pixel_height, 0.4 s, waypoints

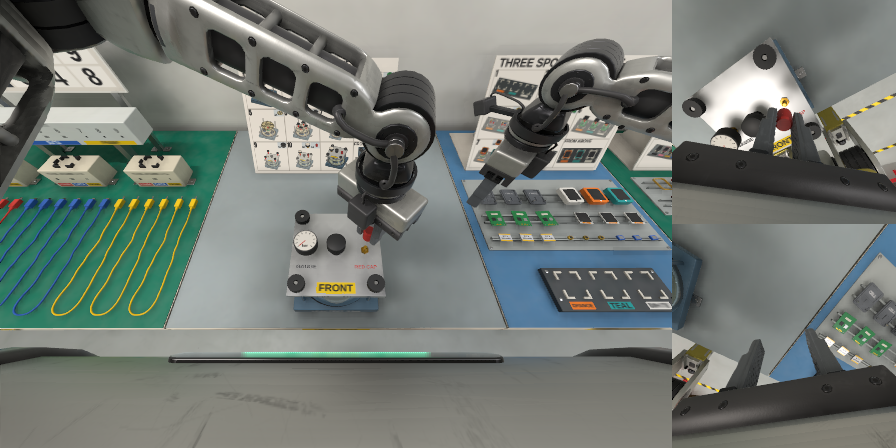R 290 342 291, 0 100 0, 70 0 72, 53. L 57 331 191, 0 100 1, 70 1 -71, 19. Base. Head 0 58. Camera 527, 0 85 53, 100 0 0

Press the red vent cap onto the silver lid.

R481190186 L367238174500500500481 B501500500 E505499
